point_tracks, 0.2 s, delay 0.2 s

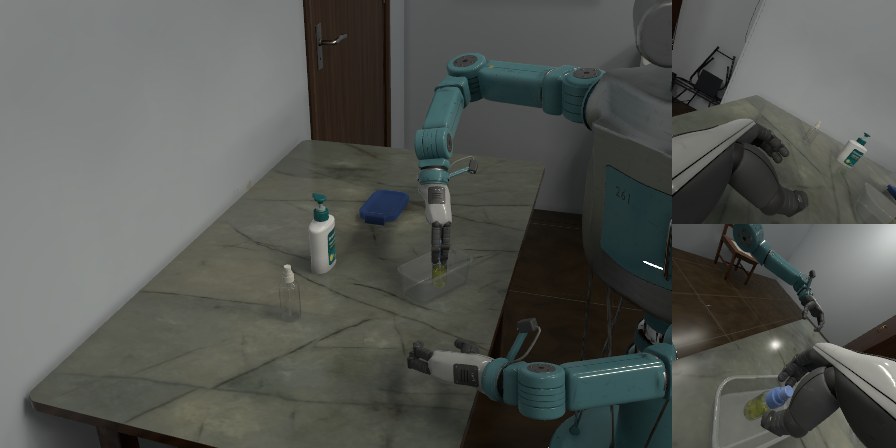R 217 55 1561, 4 89 46, -10 46 -88, 47, tips 15 16 124, 21 78 125, 4 77 125. L 176 208 1274, -10 -15 98, 99 -9 8, 53, tips 15 -13 124, 21 -80 125, 4 -81 125. Camera 866, -4 -89 -46
0: (440.3, 197.4, 1.506)
1: (438.8, 241.7, 1.591)
2: (439.5, 257.5, 1.532)
3: (0.015, 0.016, 0.124)
4: (0.021, 0.078, 0.125)
5: (0.004, 0.077, 0.125)
10: (456.8, 369.9, 1.156)
11: (459.7, 343.3, 1.277)
12: (417.7, 347.8, 1.271)
13: (0.015, -0.013, 0.124)
14: (0.021, -0.080, 0.125)
15: (0.004, -0.081, 0.125)

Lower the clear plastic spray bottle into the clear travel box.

0: (441.0, 166.8, 1.475)
1: (439.3, 212.2, 1.566)
2: (440.2, 230.2, 1.496)
3: (0.015, 0.009, 0.124)
4: (0.021, 0.084, 0.125)
5: (0.004, 0.085, 0.125)
10: (456.9, 369.9, 1.155)
11: (459.9, 343.3, 1.277)
12: (417.7, 347.8, 1.271)
14: (0.020, -0.080, 0.125)
